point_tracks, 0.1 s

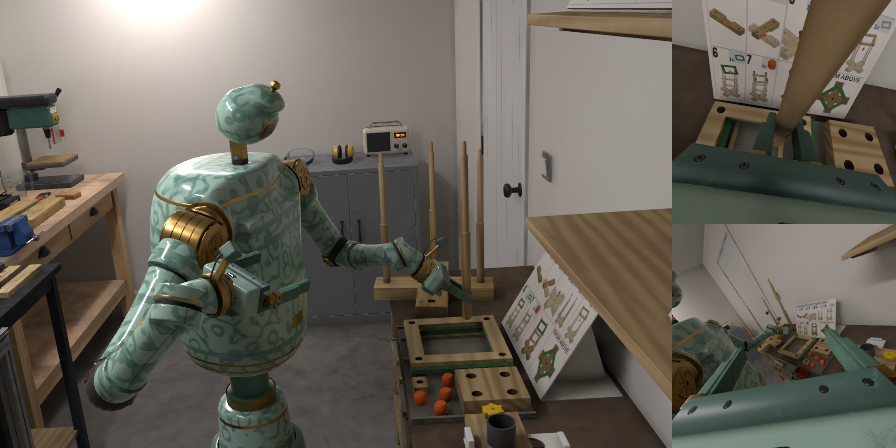R -100 82 1188, 65 -20 73, 74 37 -56, 110. L 340 187 1797, 85 52 10, -8 30 -95, 23. Base. Camera 911, -7 -95 -30
0: (222.7, 290.1, 1.101)
1: (251.3, 256.2, 1.225)
2: (303.9, 286.9, 1.151)
10: (427.4, 271.3, 1.786)
11: (467.0, 298.3, 1.777)
12: (465.3, 291.7, 1.818)
base: (0.000, 0.000, 0.000)

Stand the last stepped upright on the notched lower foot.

0: (222.6, 290.1, 1.101)
1: (251.3, 256.2, 1.225)
2: (303.8, 286.9, 1.152)
10: (421.4, 267.8, 1.831)
11: (459.2, 290.4, 1.846)
12: (457.5, 287.5, 1.866)
